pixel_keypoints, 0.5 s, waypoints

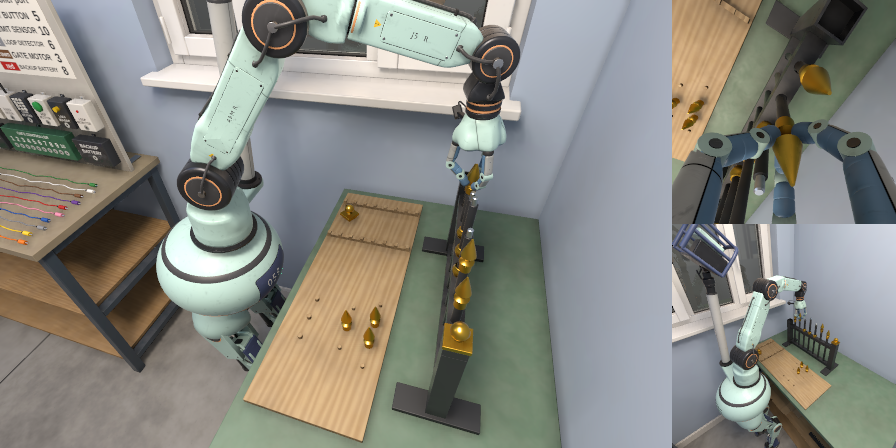R 284 -90 763, 12 74 66, 95 11 -30, 12, tips 0 -12 145, 14 8 146, -11 7 146. Base. Camera 787, -5 -74 -67

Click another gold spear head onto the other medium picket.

R641362509628439505638440510t500505498i486495493m512496494 B500500500
